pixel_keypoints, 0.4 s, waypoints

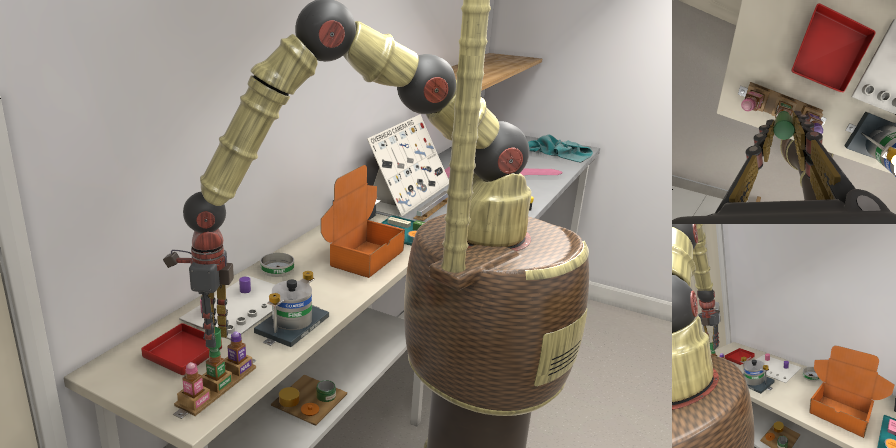R -259 231 1398, -1 92 40, 16 -40 91, 29. Base. Camera 913, 1 -92 -40

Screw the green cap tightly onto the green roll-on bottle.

R375589501377667511379659492 B500500500
